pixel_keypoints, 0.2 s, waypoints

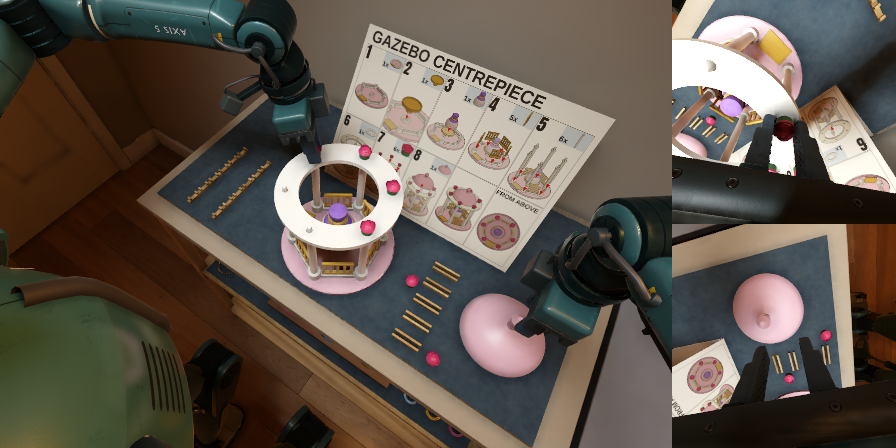R 254 117 478, 1 52 85, -57 70 -42, 34. L -36 -123 612, 22 51 83, 1 -85 53, 22. Base. Camera 647, 0 -53 -85

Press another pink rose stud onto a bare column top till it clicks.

R746575503701607502686657502 L455312522477386515477407523 B500500500
